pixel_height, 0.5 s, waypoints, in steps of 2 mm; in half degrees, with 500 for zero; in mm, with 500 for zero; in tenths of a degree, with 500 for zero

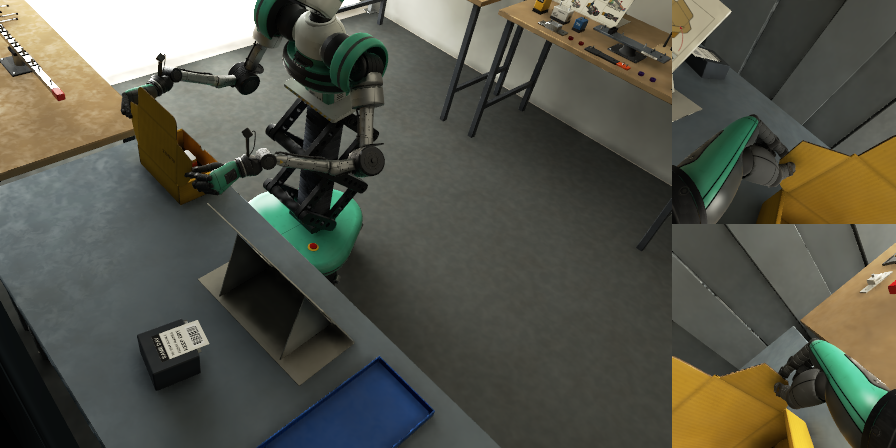R -508 1106 1531, 13 26 -96, -99 1 -13, 0, tips 15 38 124, 20 51 125, 6 43 72, -10 40 64, -21 39 58. L -285 1106 1275, -94 26 21, 22 1 98, 0, tips 15 -33 125, 17 -51 125, 6 -44 74, -10 -40 66, -21 -39 60. Base. Camera 2059, 9 70 71, 99 -12 0

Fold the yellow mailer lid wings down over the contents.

R132114477501500501500t503520492i501480490m500500494r500500496l500500496 L188174476499500500501t503472490i504521491m500500494r500500495l501499495 B500500500
